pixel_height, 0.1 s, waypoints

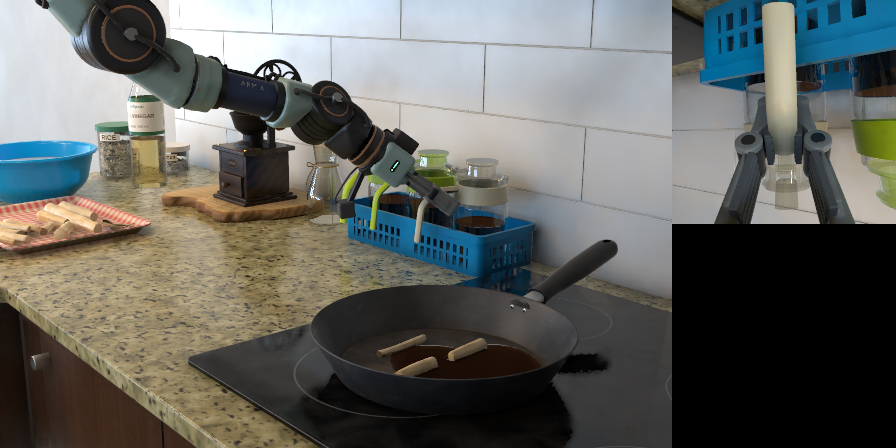R 160 299 1308, 78 60 16, -20 0 98, 10. Base. Camera 390, 0 24 97, 100 1 0

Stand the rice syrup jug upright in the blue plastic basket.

R445202091499500502530 B500500500
